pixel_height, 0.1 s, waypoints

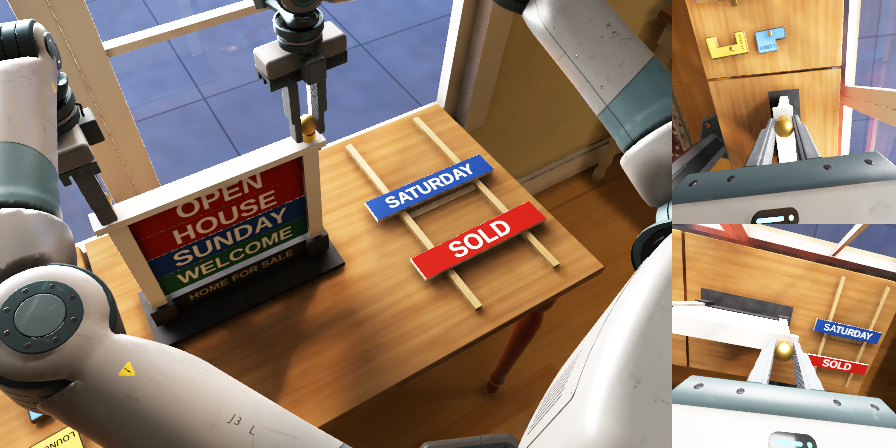R -57 610 669, 0 100 0, 85 -1 53, 31. L -354 610 506, 0 100 0, -53 0 85, 31. Base. Camera 951, -1 79 61, 100 2 0

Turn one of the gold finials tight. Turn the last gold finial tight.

R307128340500500500490 L101206341500500500471 B500500500
